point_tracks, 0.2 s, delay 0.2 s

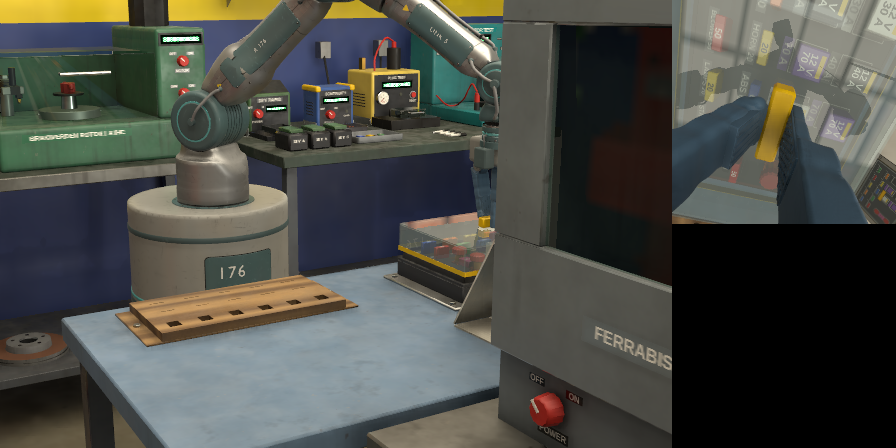R 291 -7 1661, 0 97 24, 49 21 -85, 15. Base. Camera 499, 0 -97 -24
0: (498.2, 153.6, 1.633)
1: (489.3, 217.1, 1.676)
2: (501.7, 221.0, 1.646)
base: (0.000, 0.000, 0.000)

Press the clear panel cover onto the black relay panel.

0: (498.0, 159.3, 1.635)
1: (491.7, 223.5, 1.672)
2: (498.8, 225.8, 1.655)
